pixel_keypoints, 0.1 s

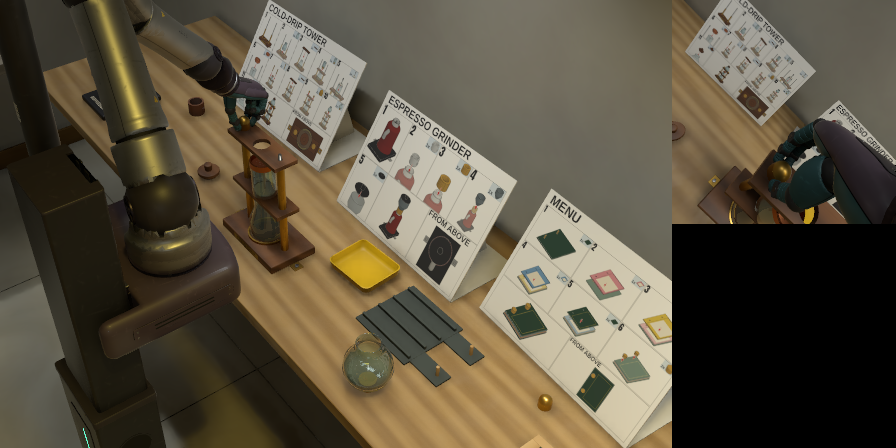R -198 -221 1918, -1 75 66, 66 -49 57, 18, tips 15 28 124, 24 61 126, 6 61 126, -10 43 56, -22 42 50. Base. Camera 1377, 0 -76 -65

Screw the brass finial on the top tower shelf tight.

R404275500403348504413345495t502516496i498492497m500492497r500500500l500500500 B500500500
